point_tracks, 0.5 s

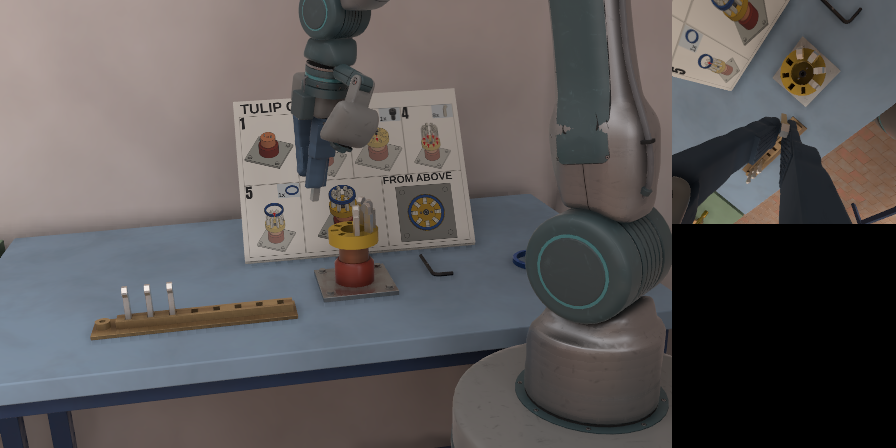R -33 -69 1152, -13 89 43, 52 43 -74, 7. Camera 491, -4 -95 -32
0: (322.8, 100.4, 1.100)
1: (309.0, 173.8, 1.162)
2: (317.8, 180.6, 1.142)

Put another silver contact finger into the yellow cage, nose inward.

0: (335.2, 123.8, 1.138)
1: (333.6, 200.3, 1.181)
2: (343.9, 202.1, 1.169)
